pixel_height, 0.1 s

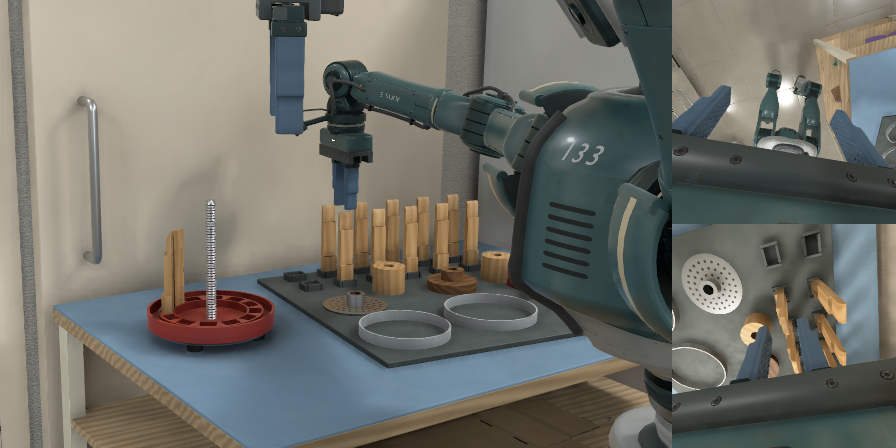R 22 348 1735, 1 100 2, -45 -1 89, 29. L -40 93 838, 0 100 0, -10 0 100, 110. Base. Camera 508, 0 22 98, 100 -2 0

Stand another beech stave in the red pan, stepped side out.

R344199160500500500500 B500500500
